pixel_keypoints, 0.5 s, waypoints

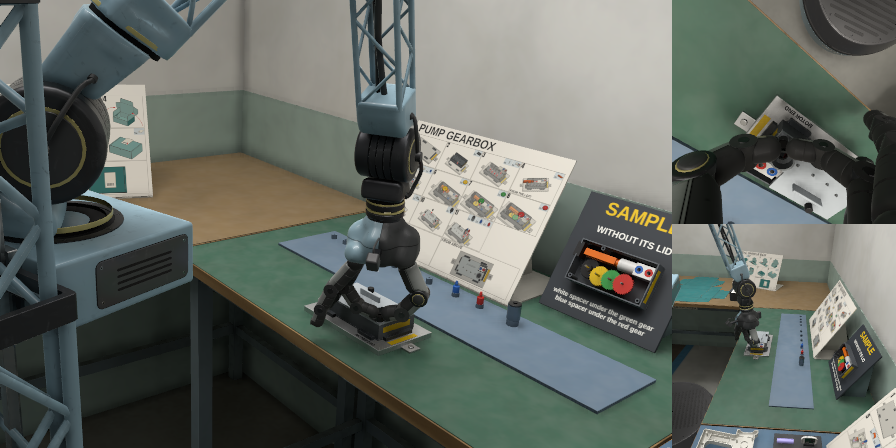R 71 151 1232, -2 93 37, -96 -12 25, 4, tips 0 -15 158, 30 96 176, 0 12 159, -30 99 176. Camera 579, 5 -95 -32

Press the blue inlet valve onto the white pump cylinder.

R547526499553629498534625499t500496500i500520488m500505500r500520487
